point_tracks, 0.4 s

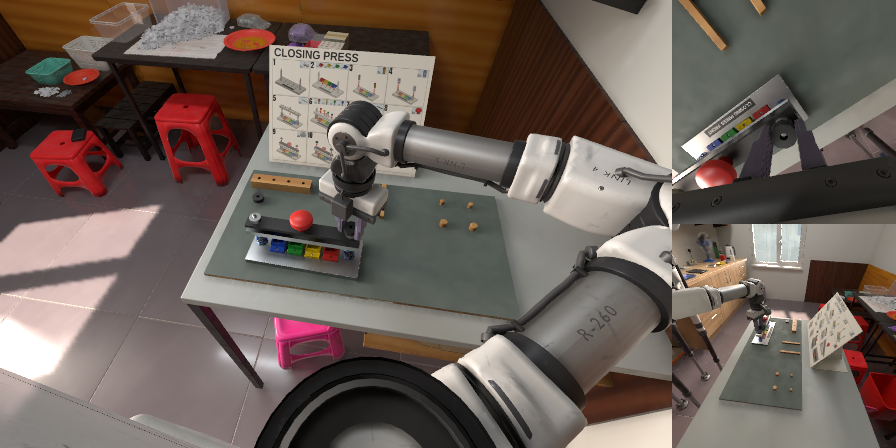R 29 10 620, 0 63 78, 84 42 -35, 27. Base. Camera 1413, 0 -63 -78
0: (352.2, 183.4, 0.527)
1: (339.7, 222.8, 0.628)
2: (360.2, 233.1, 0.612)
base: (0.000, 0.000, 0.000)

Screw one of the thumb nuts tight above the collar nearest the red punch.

0: (352.7, 182.6, 0.528)
1: (337.9, 220.6, 0.632)
2: (362.9, 233.6, 0.611)
